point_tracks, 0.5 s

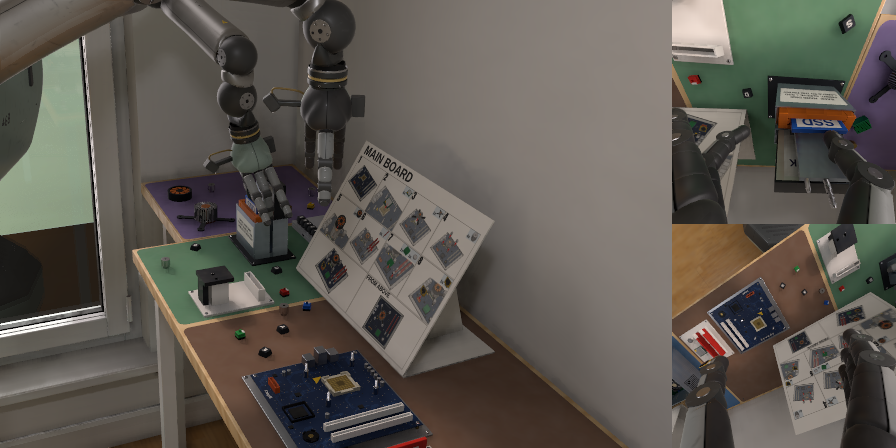R -19 -74 1321, -4 91 42, -2 -42 91, 126, tips 0 -75 145, 23 74 147, 0 74 147, -23 74 147. L -156 -46 1739, 14 85 51, -43 -41 80, 85, tips 0 56 145, 23 -102 130, 0 -47 147, -23 -102 130. Base. Camera 818, 4 -91 -42
0: (325.7, 101.2, 1.270)
1: (323.4, 193.7, 1.254)
2: (322.8, 159.0, 1.387)
3: (0.000, -0.075, 0.145)
4: (0.023, 0.074, 0.147)
5: (0.000, 0.074, 0.147)
6: (-0.023, 0.074, 0.147)
10: (247.7, 148.7, 1.678)
11: (250.3, 191.0, 1.781)
12: (268.5, 210.9, 1.697)
13: (0.000, 0.056, 0.145)
14: (0.023, -0.102, 0.130)
15: (0.000, -0.047, 0.147)
16: (-0.023, -0.102, 0.130)
base: (0.000, 0.000, 0.000)

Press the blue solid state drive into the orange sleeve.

0: (326.8, 102.1, 1.270)
1: (324.4, 194.5, 1.255)
2: (323.7, 159.8, 1.387)
10: (247.8, 155.5, 1.683)
11: (251.4, 199.1, 1.780)
12: (267.2, 216.3, 1.706)
13: (0.000, 0.047, 0.145)
